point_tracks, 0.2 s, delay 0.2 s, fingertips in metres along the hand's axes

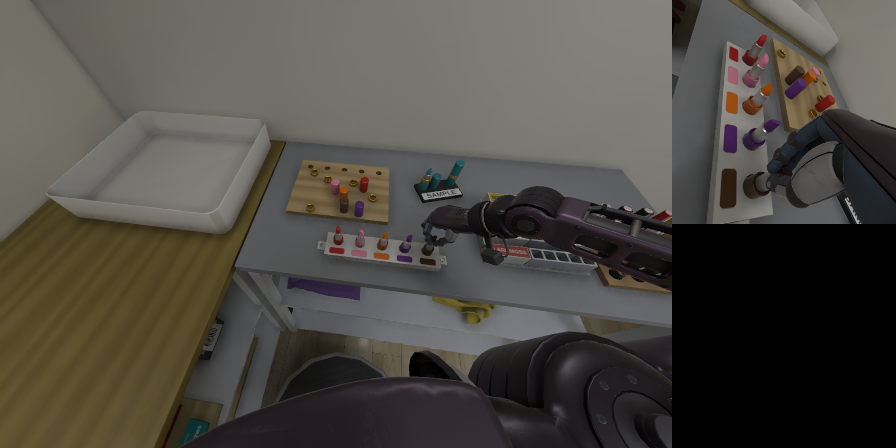R 219 38 537, 0 57 82, -73 -56 39, 2, tips 13 32 104, 19 43 104, 4 50 106, -8 36 47, -18 35 42. Head -14 54. Camera 527, 0 -58 -81
0: (454.1, 206.0, 0.438)
1: (436.6, 242.6, 0.532)
2: (427.8, 236.9, 0.541)
3 thumb: (0.013, 0.032, 0.104)
4 index: (0.019, 0.043, 0.104)
5 middle: (0.004, 0.050, 0.106)
6 ring: (-0.008, 0.036, 0.047)
7 little: (-0.018, 0.035, 0.042)
head: (-0.250, 0.950)

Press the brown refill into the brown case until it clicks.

0: (454.0, 206.1, 0.439)
1: (439.2, 244.4, 0.530)
2: (425.3, 235.3, 0.544)
3 thumb: (0.013, 0.023, 0.104)
4 index: (0.020, 0.052, 0.104)
5 middle: (0.004, 0.058, 0.106)
6 ring: (-0.008, 0.035, 0.047)
